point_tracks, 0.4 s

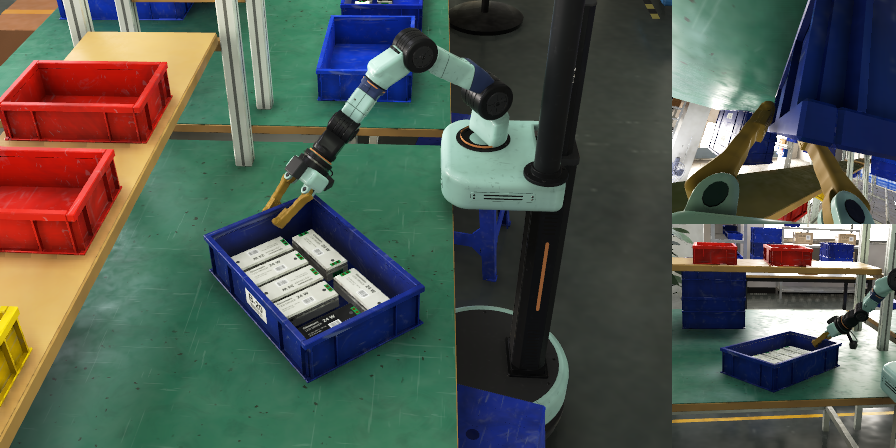R -122 -17 1652, -61 79 5, 56 48 -68, 24. Camera 1038, -3 -80 -59
0: (310.9, 167.1, 1.646)
1: (269.0, 209.4, 1.667)
2: (280.2, 219.7, 1.637)

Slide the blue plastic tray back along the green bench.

0: (308.9, 157.6, 1.636)
1: (266.9, 200.3, 1.658)
2: (278.1, 210.5, 1.628)
